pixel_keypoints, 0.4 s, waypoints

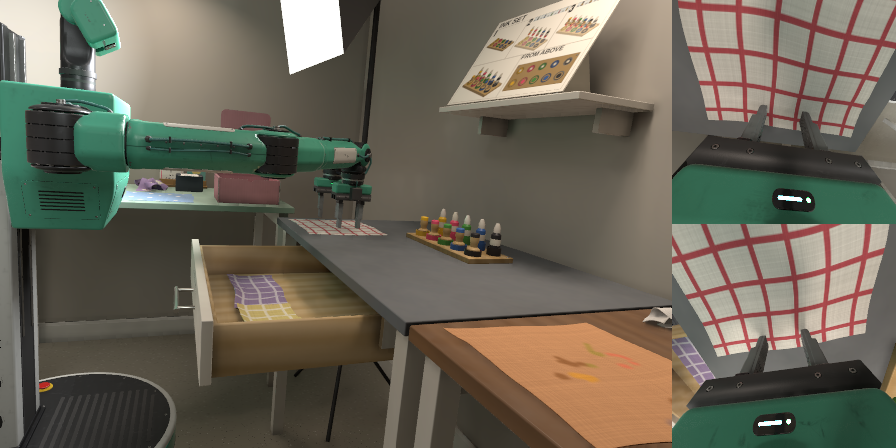R 37 0 1289, -9 98 17, 94 3 34, 49. L -25 -34 1463, -9 98 16, -94 -3 -34, 49. Base. Camera 1040, 8 -98 -17

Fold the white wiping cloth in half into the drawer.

R514446504501505504522506504 L494438502481490502500490502
